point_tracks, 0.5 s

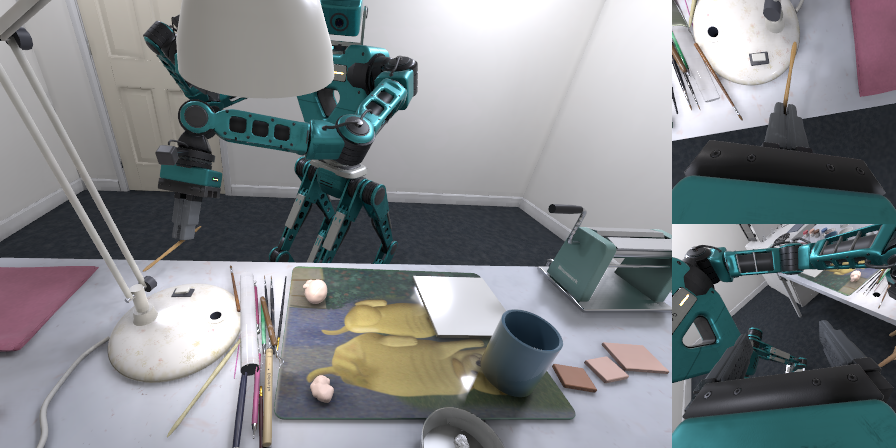R -268 -348 756, 82 57 -1, -44 62 -65, 94. L -285 16 564, -17 98 7, -97 -18 18, 5. Camera 394, 8 -87 -49
0: (189.0, 57.8, 0.757)
1: (242.6, 77.4, 0.792)
2: (212.1, 92.2, 0.719)
10: (191.8, 167.6, 0.555)
11: (177.1, 230.1, 0.566)
12: (188.7, 232.6, 0.561)

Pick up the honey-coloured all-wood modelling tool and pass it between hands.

0: (188.9, 57.8, 0.757)
1: (242.5, 77.3, 0.792)
2: (212.1, 92.2, 0.719)
10: (174.1, 193.0, 0.587)
11: (160.4, 251.9, 0.597)
12: (172.1, 254.4, 0.593)
